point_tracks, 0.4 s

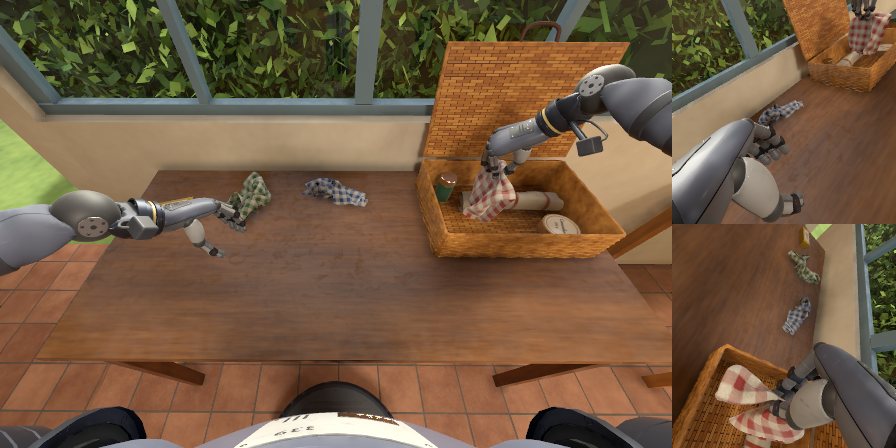R 387 -122 613, 25 50 83, -93 -10 34, 1, tips 15 33 126, 20 49 125, 4 50 125, -12 48 122, -27 49 109. L -224 32 538, 36 62 69, -45 77 -46, 50, tips 15 -15 124, 21 -79 126, 4 -80 125, -13 -80 122, -28 -82 109. Base. Head 0 52. Camera 692, 0 -62 -79
0: (512.9, 132.7, 0.513)
1: (501.4, 172.3, 0.609)
2: (491.2, 172.0, 0.617)
3: (0.015, 0.033, 0.126)
4: (0.020, 0.049, 0.125)
5: (0.004, 0.050, 0.125)
6: (-0.012, 0.048, 0.122)
7: (-0.027, 0.049, 0.109)
10: (184.8, 199.0, 0.455)
11: (217.8, 251.9, 0.522)
12: (239.0, 225.4, 0.554)
13: (0.015, -0.015, 0.124)
14: (0.021, -0.079, 0.126)
15: (0.004, -0.080, 0.125)
16: (-0.013, -0.080, 0.122)
17: (-0.028, -0.082, 0.109)
base: (0.000, 0.000, 0.000)
head: (0.001, 0.907)

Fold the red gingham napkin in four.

0: (496.1, 133.9, 0.500)
1: (482.9, 177.7, 0.594)
2: (473.6, 175.9, 0.602)
3: (0.017, 0.052, 0.119)
4: (0.020, 0.039, 0.121)
5: (0.005, 0.046, 0.123)
6: (-0.012, 0.047, 0.122)
7: (-0.027, 0.050, 0.109)
10: (195.7, 193.1, 0.458)
11: (230.9, 246.1, 0.522)
12: (249.6, 219.2, 0.555)
14: (0.021, -0.080, 0.125)
